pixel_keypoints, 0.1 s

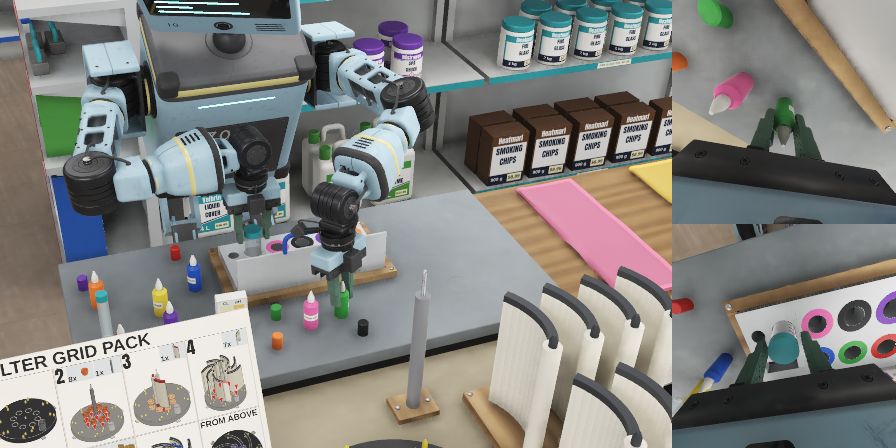R -174 23 1895, -2 84 55, 94 -17 30, 46. L 11 142 1771, 6 87 50, 64 -42 64, 26. Base. Camera 1142, 2 -83 -55

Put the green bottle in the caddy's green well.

R415440499401517499432508499 L501526499511598498498611500
